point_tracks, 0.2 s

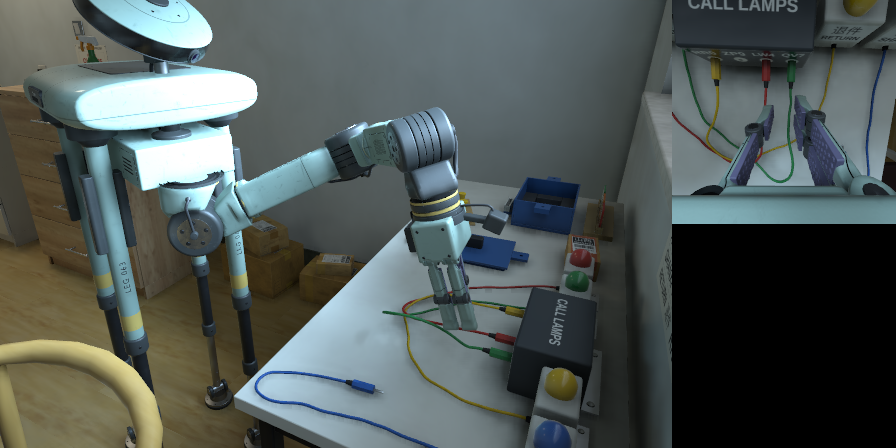R 176 121 658, 29 92 26, -45 37 -81, 26. Base. Camera 466, -1 -91 -40
0: (441.1, 230.6, 0.627)
1: (464.3, 301.0, 0.677)
2: (456.5, 318.1, 0.640)
base: (0.000, 0.000, 0.000)

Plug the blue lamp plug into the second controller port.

0: (398.2, 240.0, 0.622)
1: (432.9, 309.4, 0.666)
2: (423.7, 327.3, 0.629)
